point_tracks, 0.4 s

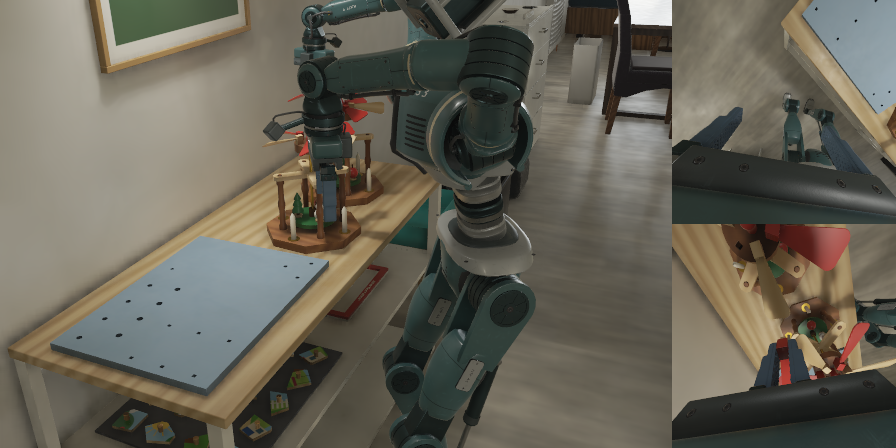R -64 -381 1960, -3 92 39, 83 24 -51, 14. L -17 -41 1160, 2 91 42, -12 -42 90, 110. Base. Camera 1613, -3 -91 -42
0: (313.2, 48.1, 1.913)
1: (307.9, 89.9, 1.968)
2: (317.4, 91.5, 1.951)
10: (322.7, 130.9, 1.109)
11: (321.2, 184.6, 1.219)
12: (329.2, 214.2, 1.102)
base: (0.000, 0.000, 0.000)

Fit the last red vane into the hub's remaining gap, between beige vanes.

0: (315.4, 47.3, 1.927)
1: (312.0, 89.0, 1.980)
2: (317.1, 90.1, 1.968)
10: (322.5, 131.0, 1.109)
11: (321.0, 184.7, 1.219)
12: (329.0, 214.3, 1.102)
